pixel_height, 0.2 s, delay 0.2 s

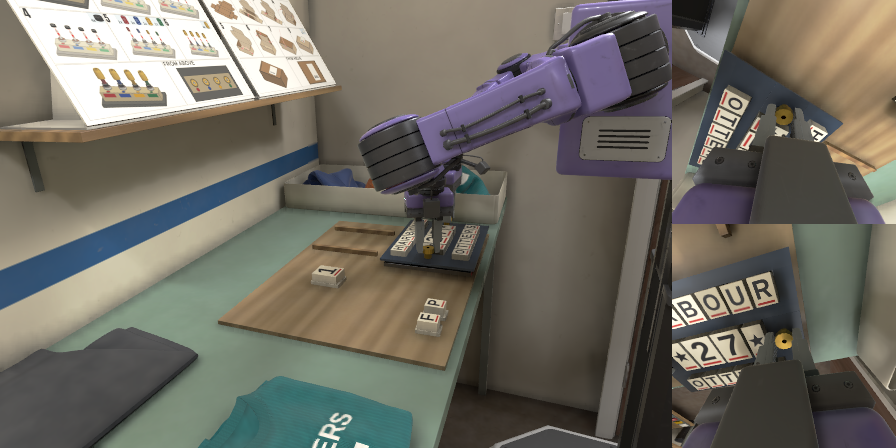R 262 388 1126, 0 100 0, 45 0 90, 24. L 177 388 932, 0 100 0, -100 0 2, 24. Base. Camera 452, -2 33 94, 100 5 0

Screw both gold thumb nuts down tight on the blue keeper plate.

R446214064500562500490 L427245064500569500491 B500500500
